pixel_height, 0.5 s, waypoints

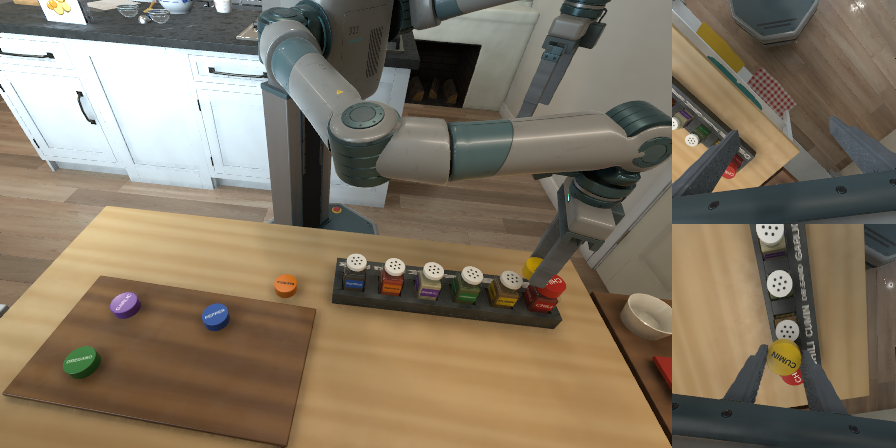R 385 447 383, 0 100 0, 41 0 91, 46. L 424 275 669, 0 100 0, 65 0 76, 128. Base. Camera 593, 4 68 73, 100 -5 0

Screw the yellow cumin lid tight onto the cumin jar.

R540267147500497500490 L534106318500500500500
